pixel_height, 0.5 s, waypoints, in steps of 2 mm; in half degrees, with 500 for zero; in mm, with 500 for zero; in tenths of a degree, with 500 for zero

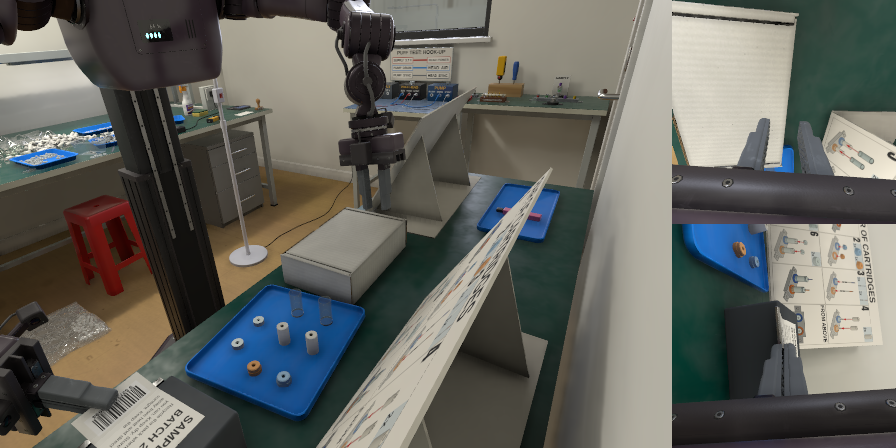R -277 349 284, 97 21 -8, 20 -97 -12, 0. L 58 291 647, 7 97 -21, 83 -17 -54, 28. Base. Camera 1232, -3 46 89, 100 6 0

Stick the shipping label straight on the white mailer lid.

R123340468500500501499 L375202471 B500500500
